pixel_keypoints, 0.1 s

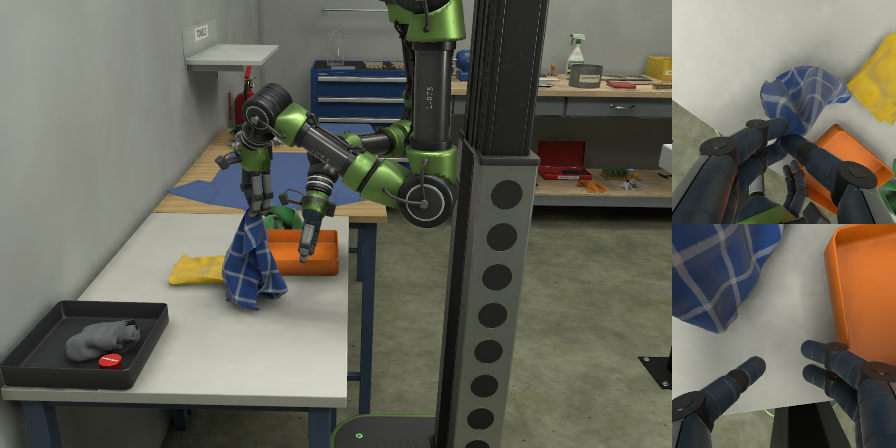R -71 65 1428, -21 91 37, 10 -36 93, 30, tips 0 -24 145, 12 23 147, -12 23 147. L -170 -33 1305, 0 93 37, -57 -30 76, 0, tips 0 6 146, 12 -5 148, -12 -3 147. Base. Camera 686, 1 -93 -37

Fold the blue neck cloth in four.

R479469500467548498470533502t500500500i500500500m500500500 L419396503418476502424480503t500478487i500520489m500518491 B500500500
